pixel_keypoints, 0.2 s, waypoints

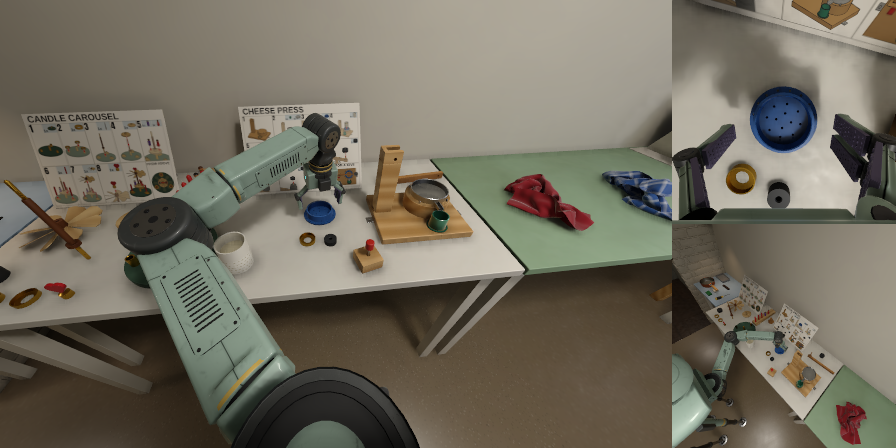R -53 -69 719, -7 58 81, 94 -24 26, 112. Base. Head -6 43. Camera 499, 0 -73 -69

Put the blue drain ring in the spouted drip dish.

R483431522469476526497467512 B500500500
